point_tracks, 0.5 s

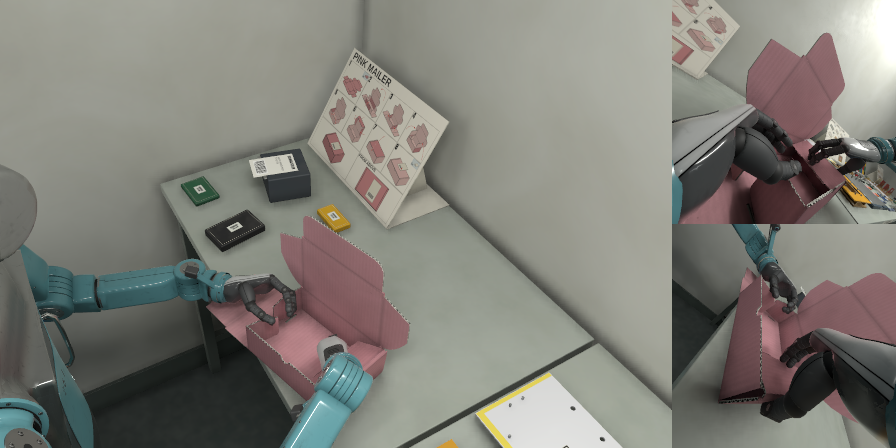R 6 279 1159, 18 59 79, -24 -75 61, 65, tips 13 6 124, 21 85 125, 5 86 125. L -112 177 1246, 56 60 -57, -83 46 -32, 25, tips 16 -27 124, 21 -66 126, 4 -66 125. Base. Camera 1037, 0 -75 -66
0: (326.1, 346.6, 1.065)
1: (344.3, 396.1, 1.133)
2: (332.9, 354.6, 1.185)
3: (0.013, 0.006, 0.124)
4: (0.021, 0.085, 0.125)
5: (0.005, 0.086, 0.125)
10: (249.2, 273.4, 1.315)
11: (268.5, 318.4, 1.239)
12: (287.8, 307.0, 1.253)
13: (0.016, -0.027, 0.124)
14: (0.021, -0.066, 0.126)
15: (0.004, -0.066, 0.125)
base: (0.000, 0.000, 0.000)

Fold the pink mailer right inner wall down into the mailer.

0: (325.6, 343.1, 1.081)
1: (341.6, 393.8, 1.144)
2: (336.2, 361.7, 1.190)
3: (0.018, 0.013, 0.125)
4: (0.021, 0.086, 0.125)
5: (0.004, 0.084, 0.126)
10: (249.2, 278.3, 1.325)
11: (267.7, 323.9, 1.249)
12: (288.2, 311.5, 1.264)
13: (-0.005, -0.023, 0.122)
15: (0.003, -0.065, 0.125)
